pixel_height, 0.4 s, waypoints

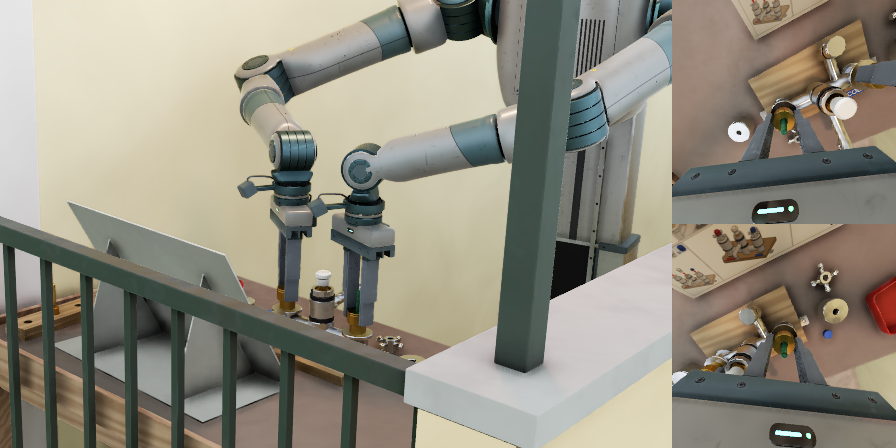R -61 608 1747, 0 100 0, -28 -1 96, 38. L 64 609 1640, 0 100 0, -52 0 85, 38. Base. Camera 701, 1 26 96, 100 -4 0

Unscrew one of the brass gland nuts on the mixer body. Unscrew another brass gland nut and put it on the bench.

R287287097500385500488 L357311096500384500488 B500500500
